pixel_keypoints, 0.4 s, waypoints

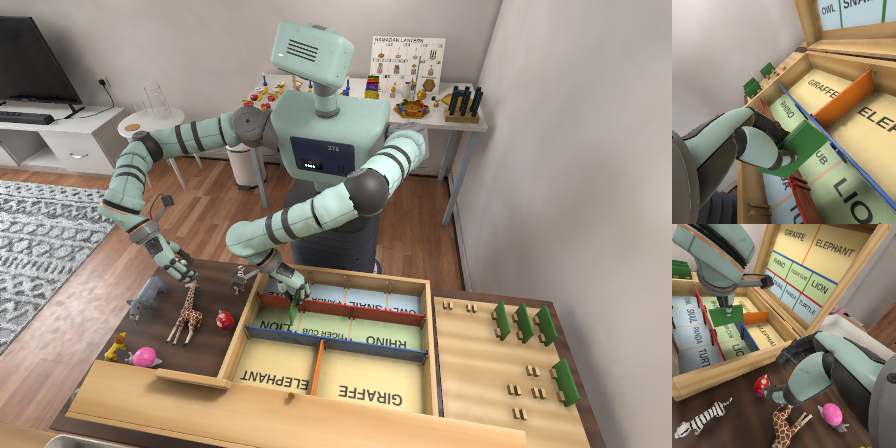R -355 107 766, 41 51 76, 39 65 -65, 34, tips 13 16 104, 20 62 105, 6 63 105. L -101 192 778, 3 80 60, -99 -7 14, 1, tips 13 -32 105, 20 -46 106, 5 -46 105. Base. Camera 818, -1 -70 -71

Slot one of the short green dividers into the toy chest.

R313530500354550503356578497t500500500i500499500m500499500 L456568514457618512463619514t502488496i499507498m500505497 B500500500
